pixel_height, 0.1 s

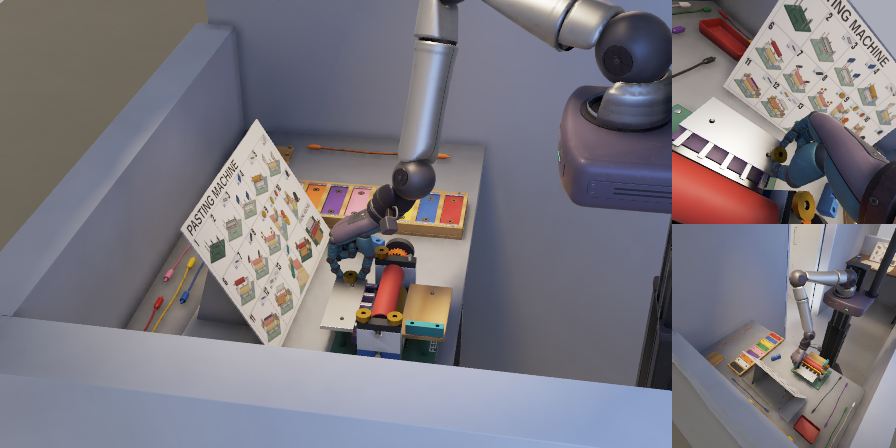R -2 1065 1478, 0 100 0, -98 0 20, 15, tips 15 26 124, 15 67 125, 7 45 63, -10 41 56, -22 42 51. Base. Camera 1156, -1 54 84, 100 3 0

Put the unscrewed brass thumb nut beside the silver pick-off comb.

R351252134500500500508t500495500i500506500m500500506r500499506l500499503 B500500500
